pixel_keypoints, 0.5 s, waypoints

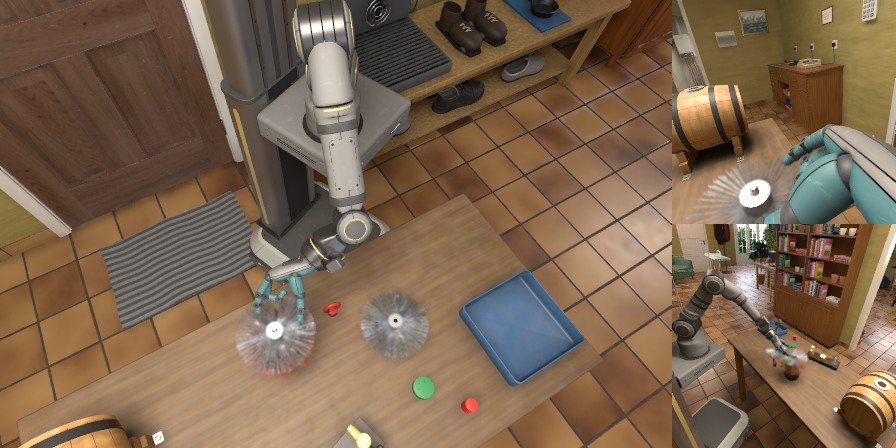R -107 163 788, -16 98 15, -98 -18 9, 47, tips 13 -3 105, 12 77 105, 5 36 63. Base. Camera 956, 0 -49 -87

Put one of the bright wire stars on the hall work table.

R448561506451658507426650504t500514500i500490500m500500501 B500500500
